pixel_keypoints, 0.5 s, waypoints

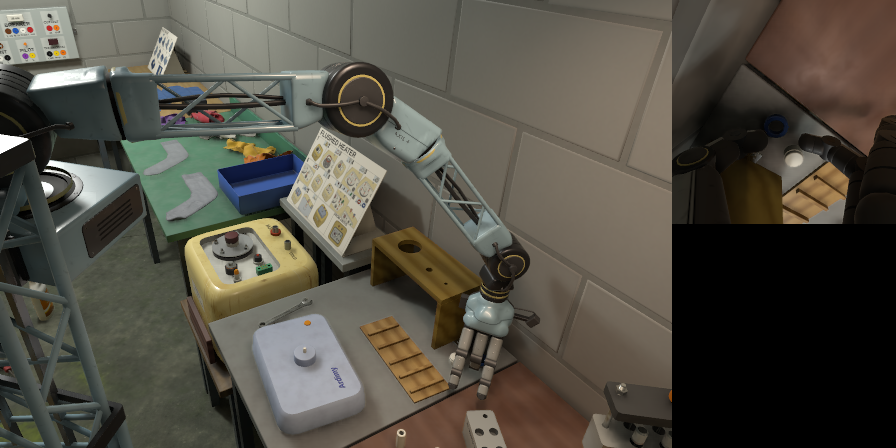R 330 304 1143, -4 87 49, -43 43 -79, 36, tips 0 -32 159, 30 123 159, 0 28 160, -30 125 157. Camera 878, 0 -85 -52

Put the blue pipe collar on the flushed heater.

R651628506643679501640699506t500500500i500502498m500500500r500500500
